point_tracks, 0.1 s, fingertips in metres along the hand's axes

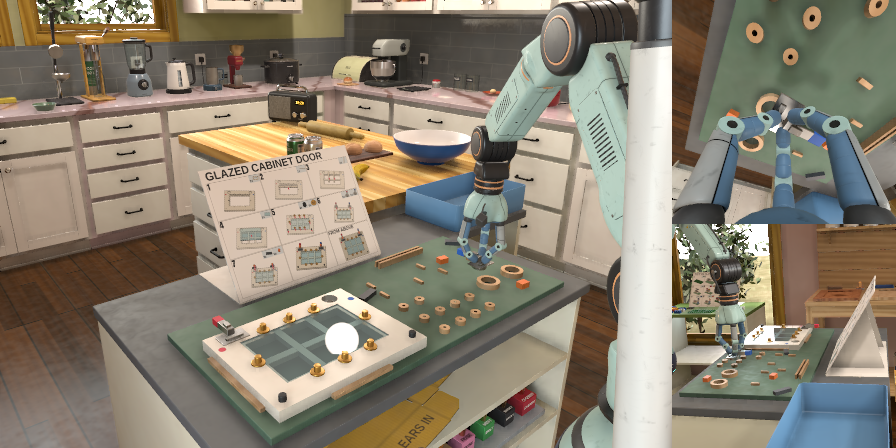R 318 70 1221, -1 93 36, -64 -28 71, 12, tips 0 -12 145, 13 6 146, -14 7 146. Base. Camera 586, 0 -94 -35
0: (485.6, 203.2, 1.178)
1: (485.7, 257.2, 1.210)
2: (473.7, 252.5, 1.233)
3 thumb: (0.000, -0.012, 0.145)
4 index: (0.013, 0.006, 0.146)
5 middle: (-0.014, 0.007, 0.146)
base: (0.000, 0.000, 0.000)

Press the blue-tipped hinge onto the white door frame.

0: (463.4, 203.0, 1.163)
1: (462.3, 256.8, 1.199)
2: (454.9, 253.9, 1.213)
3 thumb: (0.000, -0.005, 0.142)
4 index: (0.000, 0.002, 0.139)
5 middle: (-0.001, 0.001, 0.139)
